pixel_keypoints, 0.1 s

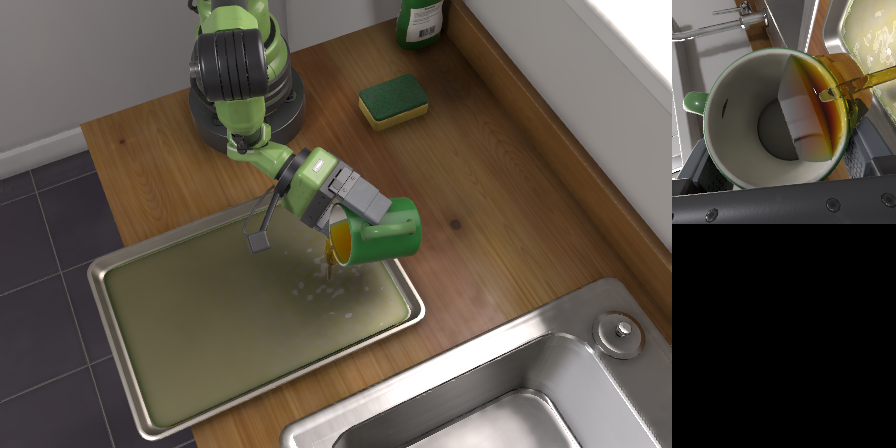R 36 -1 876, 81 58 1, -28 38 88, 78. Camera 856, 0 -52 -85

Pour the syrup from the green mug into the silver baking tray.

R448420515531480506519518500
